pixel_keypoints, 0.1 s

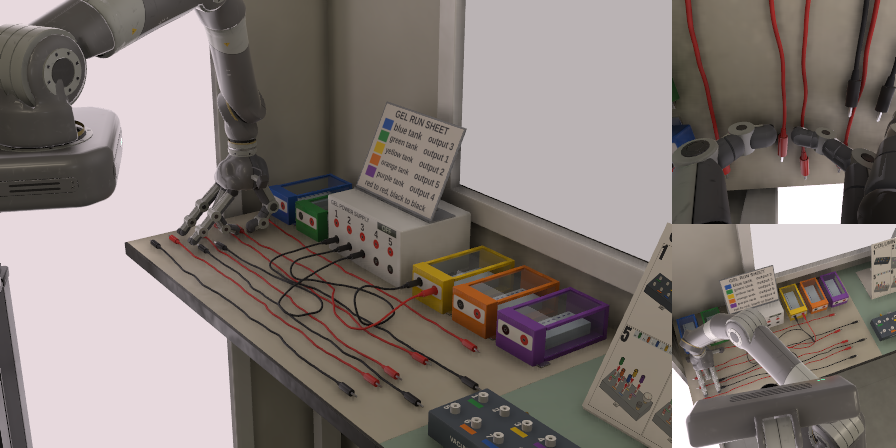R -201 16 2171, -2 94 34, -87 14 -46, 15, tips 0 -21 158, 30 124 158, 0 18 160, -30 125 157. Base. Camera 1590, -1 -93 -36

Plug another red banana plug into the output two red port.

R406433500415511501398514500t500500500i500501500m500501501r500500500
